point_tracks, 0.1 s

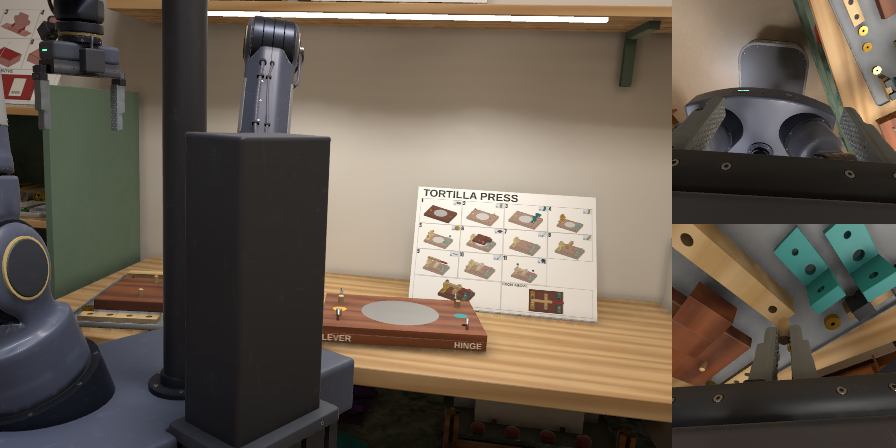R -220 81 1337, -22 98 -3, 77 15 -63, 10. L -404 -161 994, -4 98 17, 64 -11 76, 110. Base. Camera 436, 4 -98 -17
0: (245.0, 206.1, 1.341)
1: (227.9, 259.3, 1.347)
2: (237.3, 262.0, 1.328)
10: (79.3, 44.0, 0.974)
11: (118.2, 122.5, 1.044)
12: (40.8, 121.0, 0.945)
base: (0.000, 0.000, 0.000)

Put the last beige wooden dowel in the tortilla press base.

0: (269.1, 205.9, 1.356)
1: (254.7, 259.2, 1.358)
2: (261.6, 260.9, 1.346)
10: (79.3, 44.0, 0.974)
11: (118.1, 122.5, 1.044)
12: (40.7, 121.0, 0.945)
